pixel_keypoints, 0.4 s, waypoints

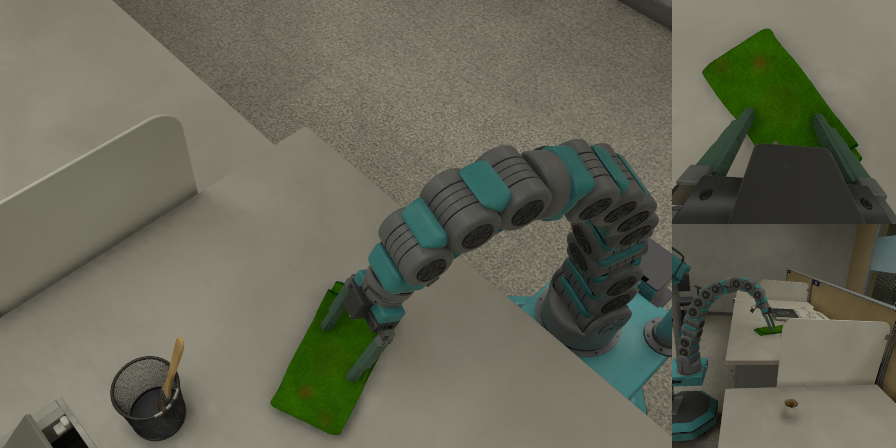R 8 184 1076, -40 67 62, -42 -74 53, 80. Camera 1851, 1 -59 -81

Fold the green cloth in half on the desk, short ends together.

R567576517572690523519634507
